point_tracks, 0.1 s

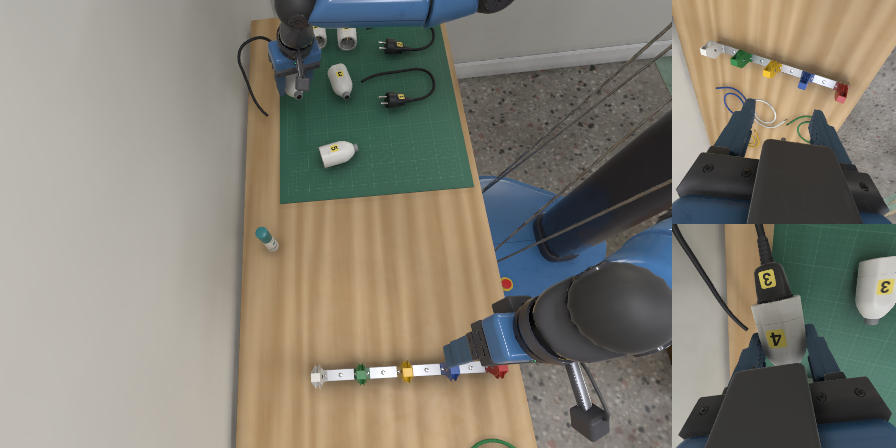R -96 -313 812, -14 22 96, 93 -32 21, 49. L 194 178 496, -21 48 85, 97 2 23, 66. Base. Camera 752, -9 -34 -93
0: (294.0, 46.3, 0.696)
1: (277.5, 87.1, 0.805)
2: (306.7, 79.9, 0.819)
10: (536.1, 333.1, 0.394)
11: (503.8, 350.8, 0.506)
12: (448.0, 354.5, 0.487)
base: (0.000, 0.000, 0.000)

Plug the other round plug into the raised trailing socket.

0: (296.6, 56.9, 0.737)
1: (282.3, 92.5, 0.847)
2: (306.7, 88.0, 0.859)
10: (536.2, 333.2, 0.394)
11: (503.8, 350.9, 0.506)
12: (448.0, 354.6, 0.487)
